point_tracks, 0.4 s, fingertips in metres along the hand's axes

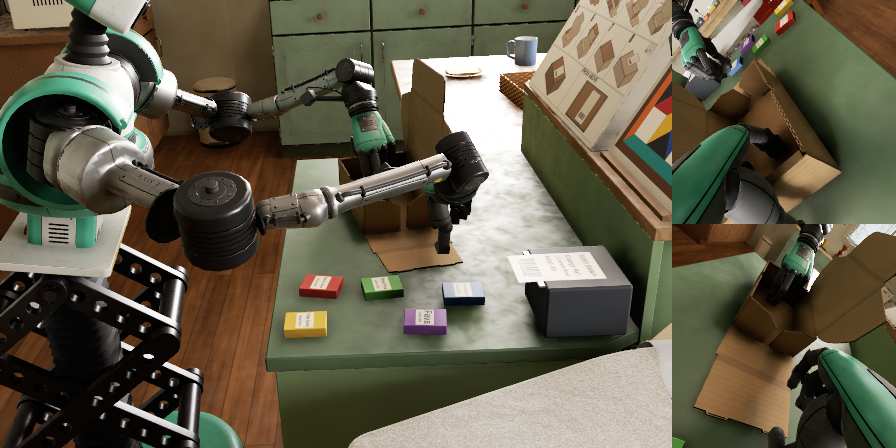R 160 24 1187, 5 84 54, -1 -54 84, 28, tips 16 17 109, 16 76 108, 6 44 74, -10 40 66, -21 39 59. L 68 -80 1485, 15 88 45, -16 -42 89, 91, tips 15 6 125, 23 -100 125, 6 -100 125, -11 -40 66, -21 -39 59. Base. Camera 567, -5 -91 -42
0: (438.2, 172.0, 1.121)
1: (438.3, 247.3, 1.166)
2: (434.7, 230.0, 1.207)
3 thumb: (0.016, 0.017, 0.109)
4 index: (0.016, 0.076, 0.108)
5 middle: (0.006, 0.044, 0.074)
6 ring: (-0.010, 0.040, 0.066)
7 little: (-0.021, 0.039, 0.059)
10: (361.3, 125.4, 1.431)
11: (363.8, 172.4, 1.534)
12: (375.1, 193.6, 1.435)
13 thumb: (0.015, 0.006, 0.125)
14 index: (0.023, -0.100, 0.125)
15 middle: (0.006, -0.100, 0.125)
16 ring: (-0.011, -0.040, 0.066)
17 little: (-0.021, -0.039, 0.059)
base: (0.000, 0.000, 0.000)

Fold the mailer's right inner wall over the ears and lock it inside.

0: (441.5, 182.1, 1.126)
1: (441.3, 257.3, 1.169)
2: (437.0, 239.5, 1.211)
3 thumb: (0.016, 0.016, 0.107)
4 index: (0.016, 0.078, 0.108)
5 middle: (0.006, 0.043, 0.075)
6 ring: (-0.010, 0.040, 0.065)
7 little: (-0.021, 0.039, 0.060)
10: (363.3, 134.1, 1.433)
11: (363.9, 177.9, 1.542)
12: (375.7, 202.9, 1.441)
14 index: (0.024, -0.101, 0.125)
15 middle: (0.006, -0.109, 0.125)
16 ring: (-0.010, -0.040, 0.065)
